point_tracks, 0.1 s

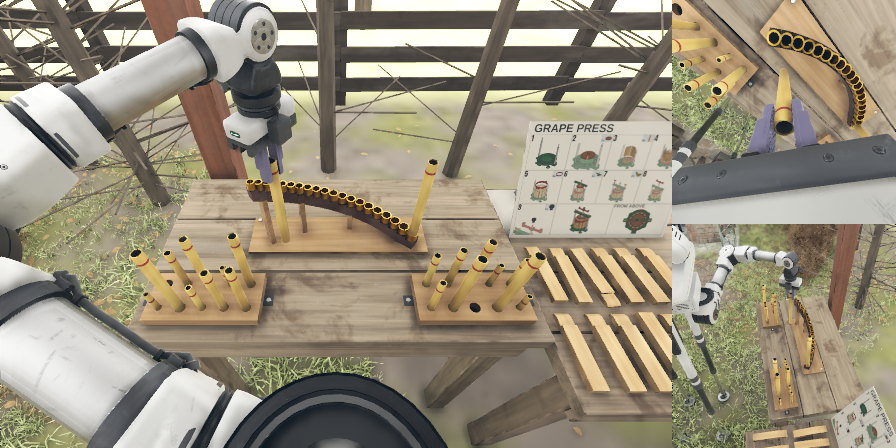R -114 -94 556, 0 65 76, 53 -64 56, 19. Base. Head 0 49. Camera 631, 0 -66 -75
0: (258.5, 107.1, 0.465)
1: (263.6, 176.3, 0.545)
2: (277.8, 164.1, 0.567)
base: (0.000, 0.000, 0.000)
head: (-0.002, 0.851)

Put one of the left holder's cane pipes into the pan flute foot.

0: (297.5, 102.0, 0.467)
1: (300.3, 168.6, 0.553)
2: (306.8, 162.4, 0.564)
